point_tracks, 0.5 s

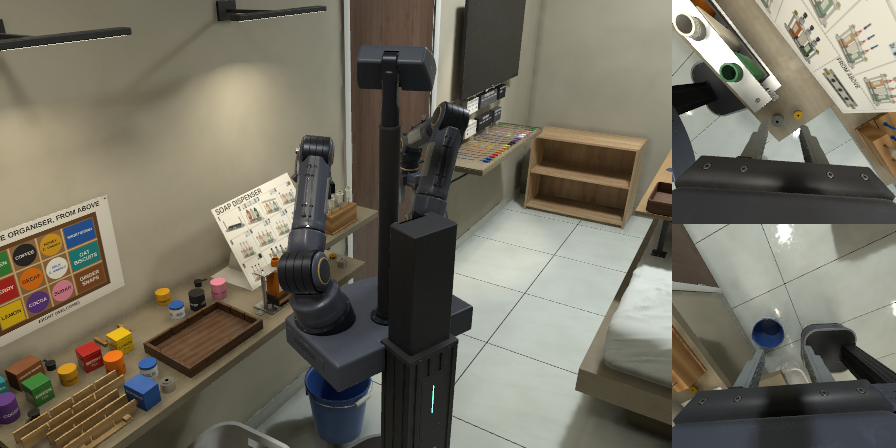R 262 -79 2067, 2 91 41, 59 32 -74, 55. L -47 -34 1969, 2 91 40, -19 -39 90, 44. Base. Camera 982, -2 -91 -41
0: (408.3, 169.9, 2.017)
1: (400.2, 198.3, 2.094)
2: (414.4, 204.4, 2.039)
10: (320.1, 180.5, 1.921)
11: (319.8, 209.8, 1.998)
12: (322.9, 216.8, 1.940)
base: (0.000, 0.000, 0.000)

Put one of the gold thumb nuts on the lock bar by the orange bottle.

0: (408.3, 169.9, 2.017)
1: (400.1, 198.3, 2.094)
2: (414.3, 204.4, 2.039)
10: (329.9, 194.9, 1.998)
11: (331.3, 222.3, 2.076)
12: (330.4, 229.8, 2.018)
